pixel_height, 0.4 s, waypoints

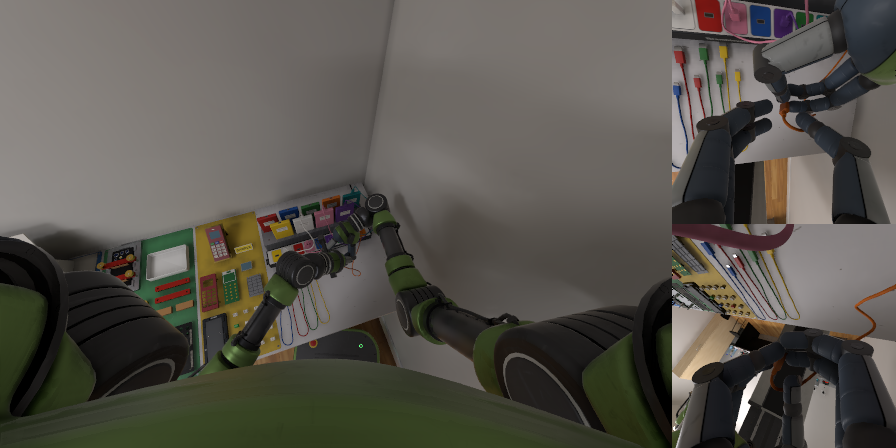R -2 809 281, -33 71 -62, 90 44 2, 0, tips 0 -8 130, 12 5 129, -12 8 131. L -2 776 262, 12 95 28, 96 -18 23, 25, tips 0 22 145, 12 -21 147, -12 -20 146. Base. Head 3 62. Camera 953, 0 88 47, 100 0 0

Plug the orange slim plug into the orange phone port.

R334262143500500500501t500502499i500500500m500495497 L335264170500500500487t500492500i500507500m500507500 E500500
